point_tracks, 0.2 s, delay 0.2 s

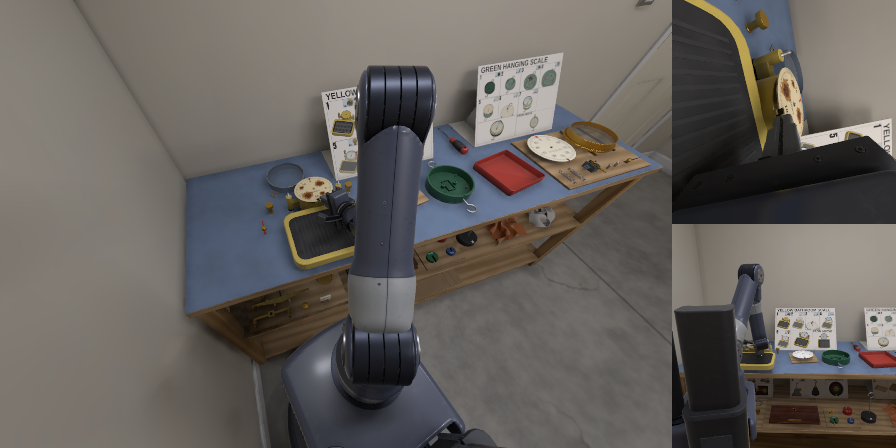R -37 -78 819, -51 -36 78, -22 -82 -53, 3. Base. Camera 675, 0 -61 -79
0: (343.7, 210.7, 0.725)
1: (324.3, 201.5, 0.825)
2: (322.6, 195.2, 0.813)
base: (0.000, 0.000, 0.000)

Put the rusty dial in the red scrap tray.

0: (344.5, 212.8, 0.725)
1: (323.8, 199.1, 0.818)
2: (322.6, 193.7, 0.805)
